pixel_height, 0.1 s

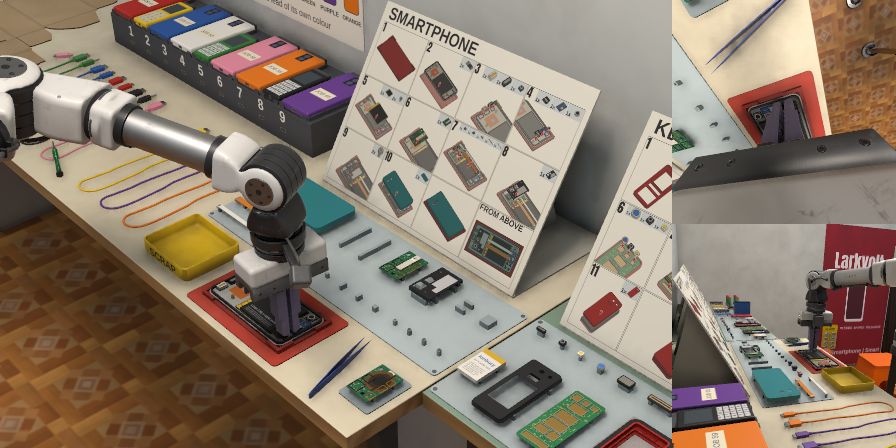R -107 923 1142, 1 100 0, -84 1 -55, 4. Camera 949, -3 56 83, 100 5 0

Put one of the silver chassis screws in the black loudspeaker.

R286322026500502500502
